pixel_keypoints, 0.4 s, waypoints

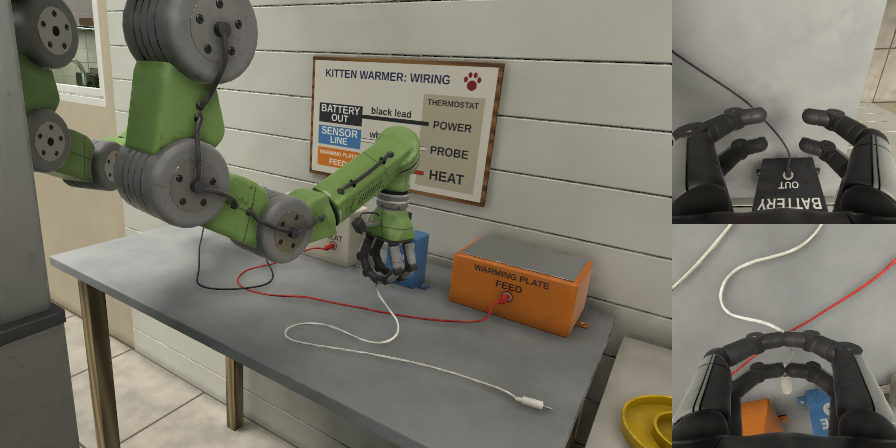R 92 112 970, -8 96 27, -64 -25 72, 0, tips 18 -5 131, 18 4 132, -18 9 128, -18 -7 129. L -407 -45 1286, -4 95 31, -77 -23 60, 34, tips 18 25 130, 18 -25 131, -18 -25 131, -18 25 131. Base. Camera 466, 5 -95 -30

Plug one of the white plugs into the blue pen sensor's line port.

R543499563541583565533578561t500517487i500474478m500479486r500521485 L340404500337470498348475502t500500500i500500501m500499500r500500500
